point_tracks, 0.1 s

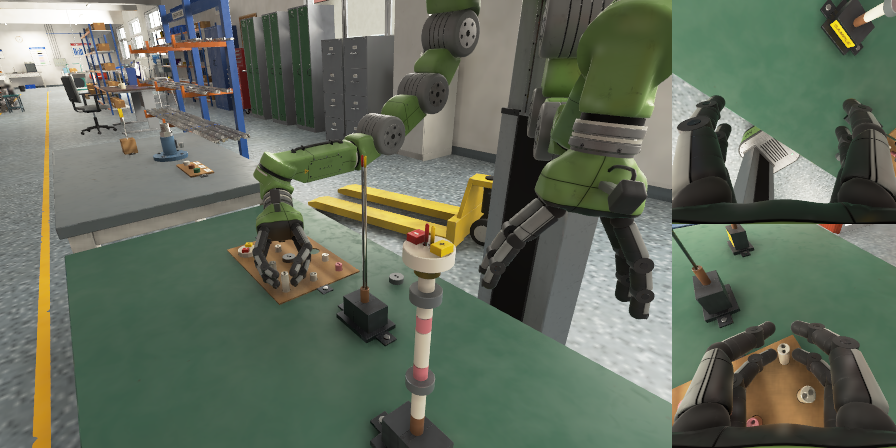R -94 94 696, 15 82 -55, -99 10 -12, 16, tips 18 -17 146, 18 16 147, -18 17 146, -18 -17 146. L 250 68 432, -9 94 34, -96 -17 22, 126, tips 18 74 147, 18 -74 147, -18 -74 147, -18 74 147. Base. Camera 404, -4 -91 -41
0: (278.7, 220.4, 0.762)
1: (293.5, 273.4, 0.699)
2: (273.3, 275.7, 0.694)
3: (0.018, -0.017, 0.146)
4: (0.018, 0.016, 0.147)
5: (-0.018, 0.017, 0.146)
6: (-0.018, -0.017, 0.146)
10: (590.6, 179.5, 0.392)
11: (488.9, 270.2, 0.449)
12: (630.2, 297.4, 0.416)
13: (0.018, 0.074, 0.147)
14: (0.018, -0.074, 0.147)
15: (-0.018, -0.074, 0.147)
16: (-0.018, 0.074, 0.147)
base: (0.000, 0.000, 0.000)

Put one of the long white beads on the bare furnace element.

0: (278.7, 220.3, 0.762)
1: (291.3, 273.6, 0.698)
2: (275.6, 275.4, 0.695)
3: (0.018, -0.013, 0.146)
4: (0.018, 0.011, 0.147)
5: (-0.018, 0.013, 0.146)
6: (-0.018, -0.012, 0.146)
10: (590.4, 179.5, 0.392)
11: (488.8, 270.2, 0.449)
12: (630.1, 297.4, 0.416)
